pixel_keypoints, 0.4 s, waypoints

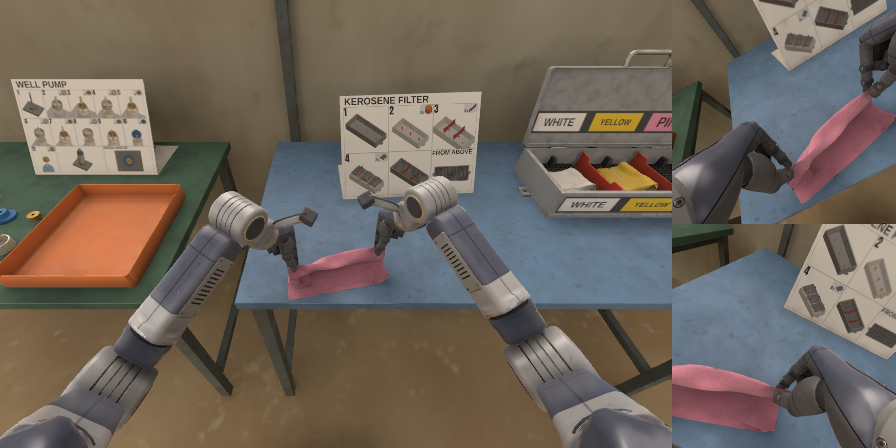R 102 56 718, -21 80 56, -1 -58 82, 0, tips 15 38 125, 17 52 126, 6 45 63, -10 43 56, -22 42 51. L -95 89 676, 21 80 56, 0 57 -82, 0, tips 14 -38 125, 16 -52 126, 6 -45 63, -10 -43 56, -22 -42 51. Base. Head 0 45. Camera 616, 0 -70 -71

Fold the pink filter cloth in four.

R555472541541535538540527537t503528488i505474487m500500500r500500500l500500500 L444491552459557548460548547t503474489i506526487m500500501r499500500l500500500 B500500500
